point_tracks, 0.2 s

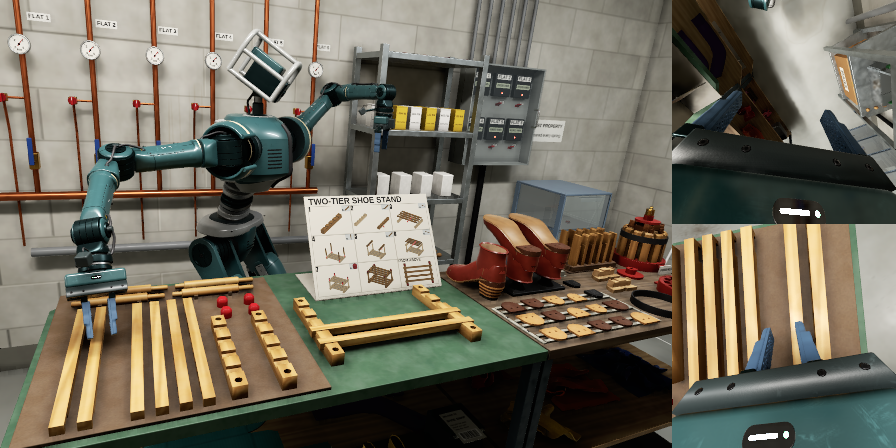R -473 216 931, 22 95 -22, -87 9 -49, 31. L 175 -299 1805, -7 96 28, 33 -25 91, 110. Base. Camera 578, 7 -96 -28
0: (94.6, 272.2, 0.958)
1: (114.8, 327.5, 0.943)
2: (86.5, 332.6, 0.919)
10: (382.7, 115.3, 1.771)
11: (383.6, 145.1, 1.864)
12: (375.6, 148.3, 1.746)
base: (0.000, 0.000, 0.000)

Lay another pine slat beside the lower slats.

0: (75.9, 275.1, 0.950)
1: (92.7, 331.9, 0.929)
2: (63.4, 336.1, 0.908)
